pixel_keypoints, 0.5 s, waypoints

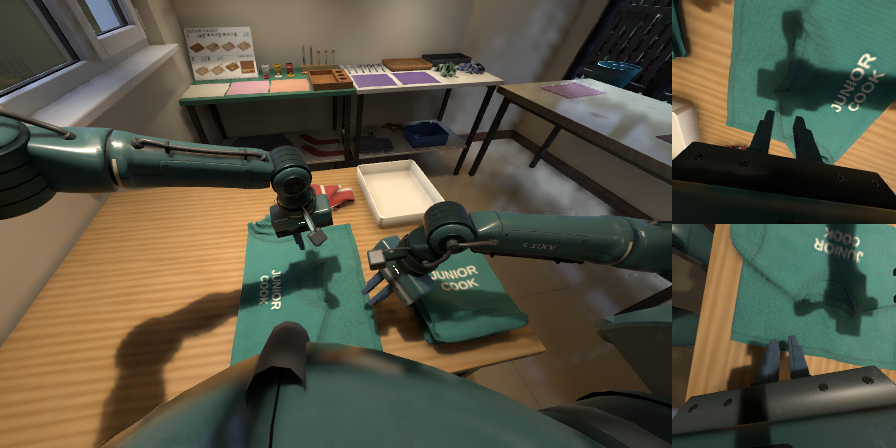R 70 141 479, -44 65 62, -52 -75 42, 14. L -59 40 543, 7 59 81, -97 24 -9, 27. Base. Head -10 46. Camera 1312, 0 -69 -72

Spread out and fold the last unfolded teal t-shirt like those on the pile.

R562528695523582628519563640 L467523500461577480484572484 B500500500
